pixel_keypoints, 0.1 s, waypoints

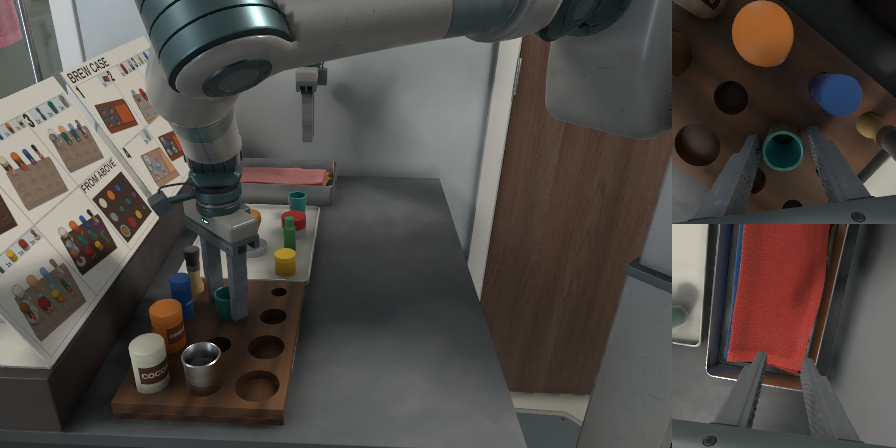R -68 -221 1364, -2 89 45, 3 -45 89, 39. L -172 124 883, -1 89 46, -69 -34 64, 54. Base. Camera 571, 1 -89 -46

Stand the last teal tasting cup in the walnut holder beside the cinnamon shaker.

R471291500 L383485482377574483404603482 B500500500
